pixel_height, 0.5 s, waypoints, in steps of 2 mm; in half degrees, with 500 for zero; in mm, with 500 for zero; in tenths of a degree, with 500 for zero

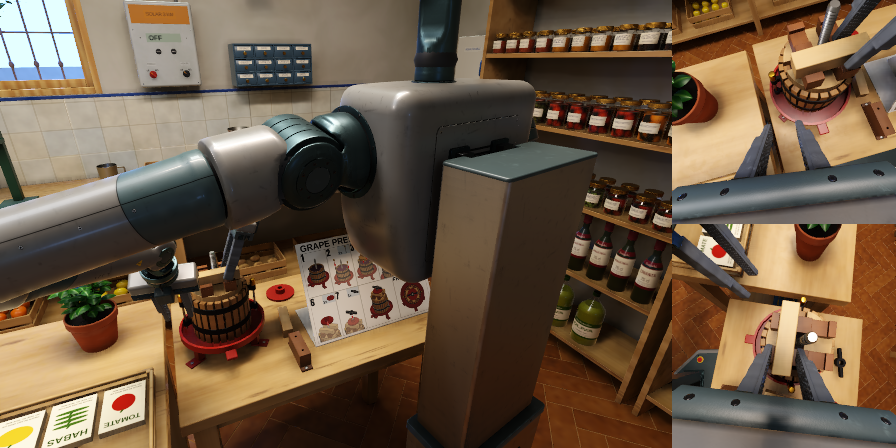R -296 517 869, -32 94 -15, -42 0 91, 40. L -378 549 730, -12 89 43, 96 0 28, 40. Base. Camera 1528, 0 40 91, 100 1 0

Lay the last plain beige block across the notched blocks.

R236251524500500500500 L213313476495499499500 B500500500
